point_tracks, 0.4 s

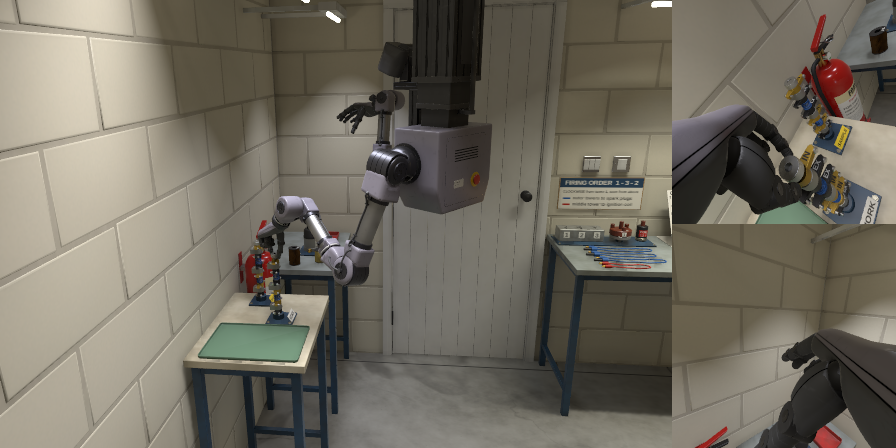R 44 -411 2165, -66 72 21, -43 -59 68, 96, tips 15 -12 123, 26 105 124, 5 106 125, -16 106 122, -40 102 103. L -226 108 1925, 2 96 28, 76 17 -63, 17, tips 14 -25 125, 22 -68 126, 5 -45 63, -12 -43 56, -28 -40 51. Base. Camera 912, -2 -96 -28
0: (365.3, 100.6, 2.140)
1: (352.2, 129.8, 2.126)
2: (339.7, 116.8, 2.205)
3: (0.015, -0.012, 0.123)
4: (0.026, 0.105, 0.124)
5: (0.005, 0.106, 0.125)
6: (-0.016, 0.106, 0.122)
7: (-0.040, 0.102, 0.103)
10: (271.6, 221.0, 1.891)
11: (276.7, 253.6, 1.914)
12: (269.9, 251.5, 1.937)
13: (0.014, -0.025, 0.125)
14: (0.022, -0.068, 0.126)
15: (0.005, -0.045, 0.063)
16: (-0.012, -0.043, 0.056)
17: (-0.028, -0.040, 0.051)
base: (0.000, 0.000, 0.000)

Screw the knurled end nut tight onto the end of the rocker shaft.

0: (365.4, 100.6, 2.140)
1: (352.2, 129.8, 2.126)
2: (339.7, 116.8, 2.205)
10: (274.7, 222.4, 1.875)
11: (280.8, 255.4, 1.895)
12: (272.1, 252.8, 1.924)
13: (0.014, -0.016, 0.125)
14: (0.023, -0.075, 0.126)
15: (0.005, -0.044, 0.068)
16: (-0.012, -0.041, 0.061)
17: (-0.028, -0.039, 0.055)
